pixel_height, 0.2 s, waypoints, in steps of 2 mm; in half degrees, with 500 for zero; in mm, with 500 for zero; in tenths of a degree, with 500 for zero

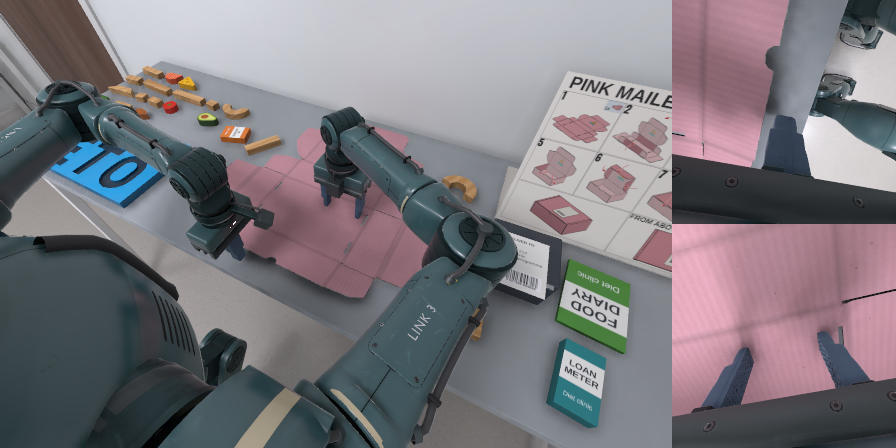R 8 528 452, 1 100 1, 88 0 -47, 69. L -199 506 315, -1 100 0, -46 0 -89, 0. Base. Camera 1303, -1 80 61, 100 1 0

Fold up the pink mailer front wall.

R342211378498500499501 L236253389500500500501 B500500500
